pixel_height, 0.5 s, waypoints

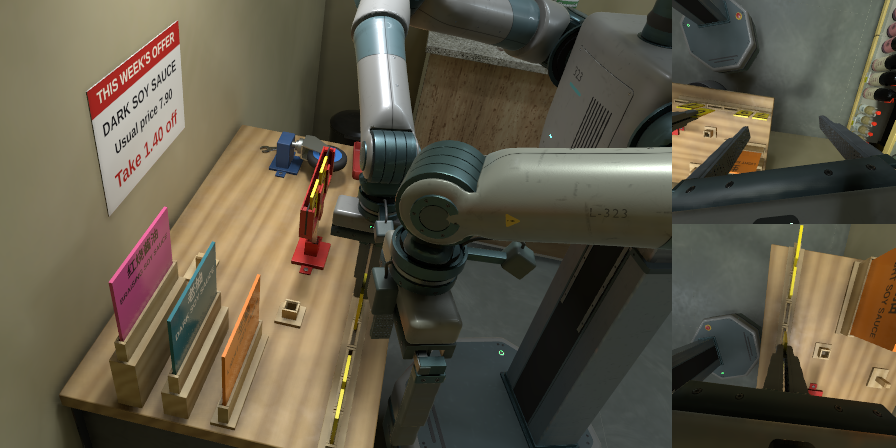R 120 658 657, 0 100 0, -98 0 18, 4. L 122 520 383, 0 100 0, 11 0 -99, 128. Camera 804, 7 62 78, 99 -11 0

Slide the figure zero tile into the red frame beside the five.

R366215269501500500496 L391377284500500500500
